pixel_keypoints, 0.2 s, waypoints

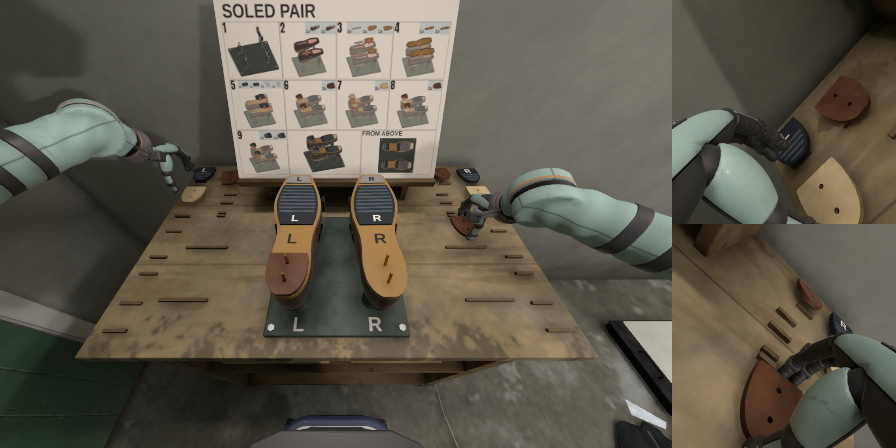R 311 1 534, 0 64 77, 14 -76 64, 59, tips 13 5 104, 18 75 105, 3 78 105. L -385 -117 563, 0 64 77, -1 77 -64, 68, tips 12 2 104, 18 -79 105, 3 -80 105. Base. Head 0 33. Camera 420, 0 -64 -76

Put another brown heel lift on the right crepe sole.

R654442505631516513625486494t501516499i499488500m500494500 L318361501339447495356412505t500501500i500499500m500500500 B500500500 E499499
